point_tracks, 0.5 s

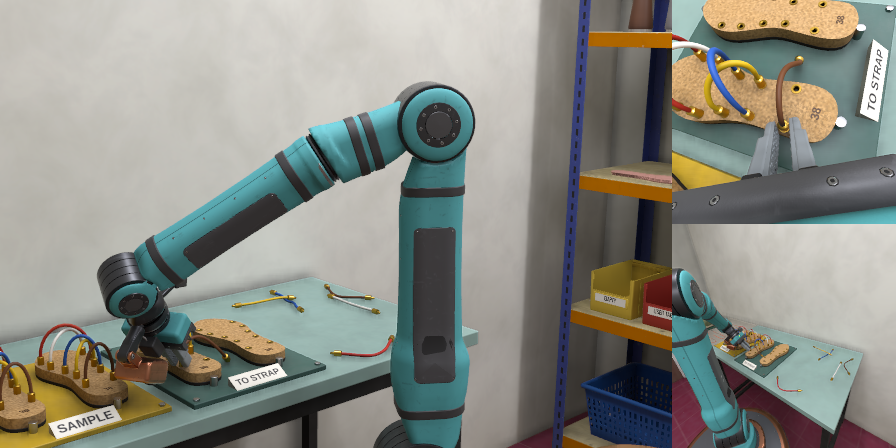R -278 239 1615, 24 63 74, 93 6 -36, 14. Camera 627, 1 -98 -21
0: (151.9, 320.2, 1.526)
1: (170.1, 356.5, 1.621)
2: (186.8, 358.7, 1.608)

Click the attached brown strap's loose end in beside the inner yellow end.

0: (151.6, 318.2, 1.524)
1: (167.6, 354.1, 1.620)
2: (189.2, 356.9, 1.604)
